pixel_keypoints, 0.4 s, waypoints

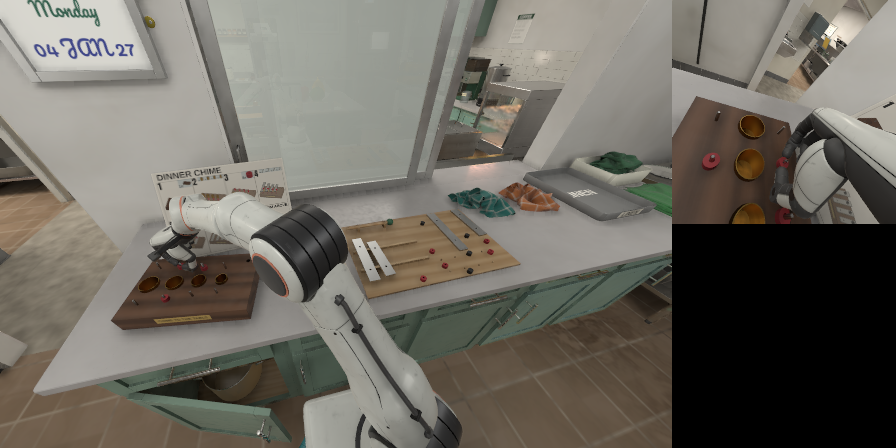R -505 140 739, -7 76 65, -92 -29 25, 8, tips 24 44 154, 25 84 157, 9 63 93, -15 59 84, -31 58 76. Base. Camera 1563, 0 -77 -64

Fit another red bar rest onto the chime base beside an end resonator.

R341505464362551464350544472t498486502i498517499m499500509r500500506l500499503 B500500500
